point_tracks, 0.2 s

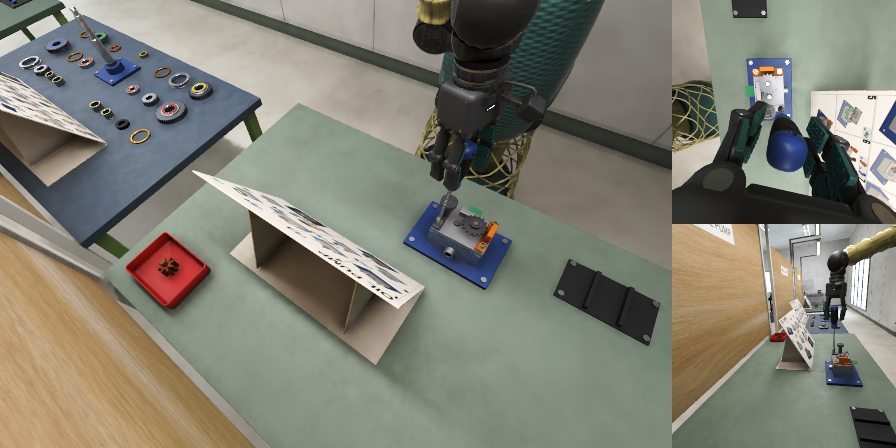R 202 -96 519, 14 61 78, -82 51 -25, 54. Base. Camera 674, -8 -52 -85
0: (472.7, 96.5, 0.425)
1: (474.6, 153.8, 0.528)
2: (441.8, 175.0, 0.509)
base: (0.000, 0.000, 0.000)

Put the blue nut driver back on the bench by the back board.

0: (462.3, 92.6, 0.440)
1: (475.0, 154.6, 0.530)
2: (442.0, 175.2, 0.511)
